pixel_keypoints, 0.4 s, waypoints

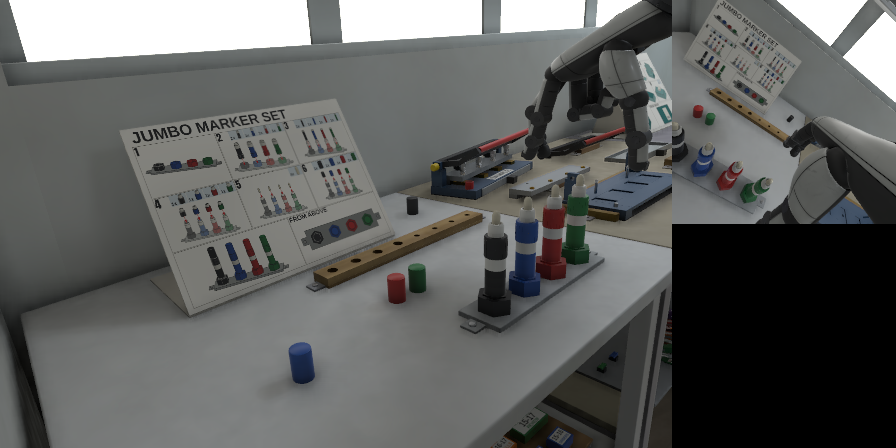R 352 -104 650, 10 94 32, -57 -21 80, 126, tips 24 -6 177, 31 145 178, 6 137 179, -14 57 93, -31 55 84. Base. Camera 1167, -10 -94 -32

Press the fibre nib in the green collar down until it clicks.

R751258499771394548720387457t505553501i501468506m499481503r500500499l500500500 B500500500
